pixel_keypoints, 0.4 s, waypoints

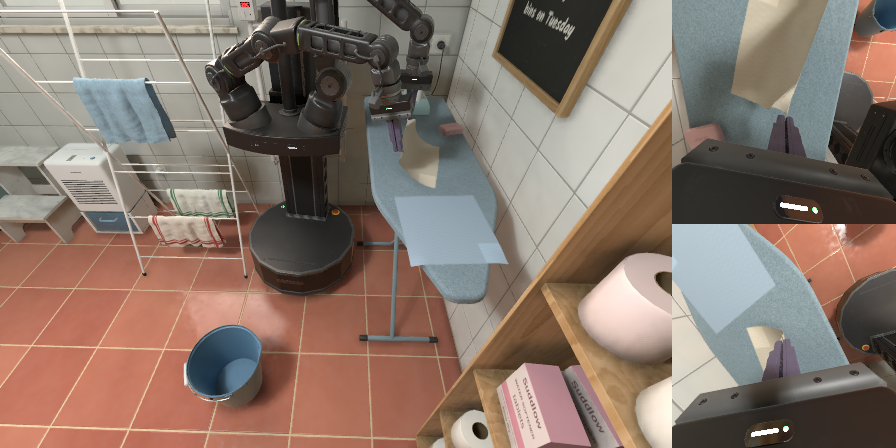R 187 -234 920, 27 73 63, -90 -3 43, 2. L 254 -382 1075, 1 72 69, -98 -12 14, 2. Camera 1467, -1 -71 -70

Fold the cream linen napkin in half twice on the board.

R553321488566378485556380488 L579277491568330494578331490
